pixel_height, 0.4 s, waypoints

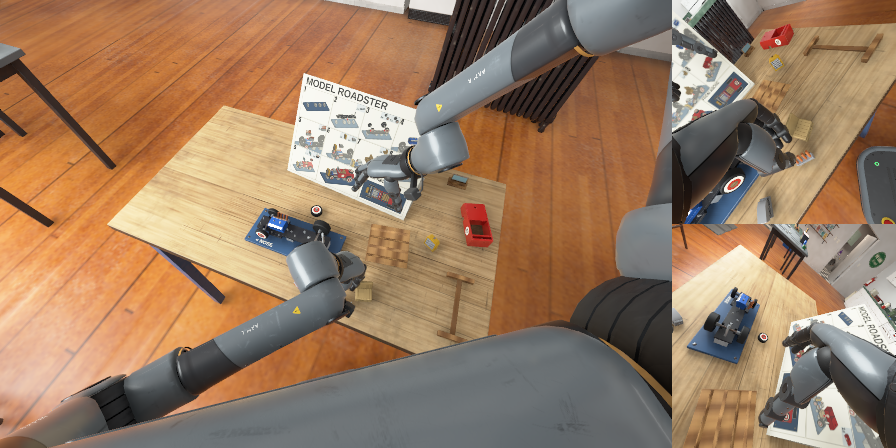R 101 559 436, 1 100 0, -79 1 61, 96, tips 17 -13 122, 29 106 123, 6 107 125, -18 107 121. L 23 661 238, -10 99 -14, -68 -17 -71, 15, tips 17 -31 124, 25 -63 125, 6 -62 124, -13 -40 67. Base. Head -13 58. Camera 735, 0 85 53, 100 0 0

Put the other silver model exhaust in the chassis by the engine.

R377194176t500500500i500500500m500500500r500500500 L343296029500498502500t500500499i500500501m500499501r500500501 B500500500 E501500
